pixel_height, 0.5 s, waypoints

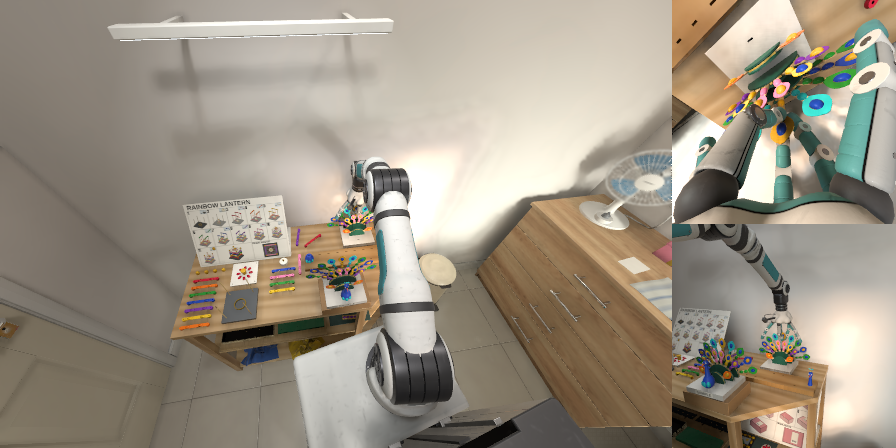R 98 790 807, -1 100 10, -20 -10 98, 2, tips 0 -9 146, 102 -33 138, 6 6 149, -7 7 147, -101 -33 138. Base. Camera 938, 0 74 67, 100 0 0

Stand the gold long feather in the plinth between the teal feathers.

R355209146500500500498t500501500i500500500m498498499r501499499l500500500 B500500500
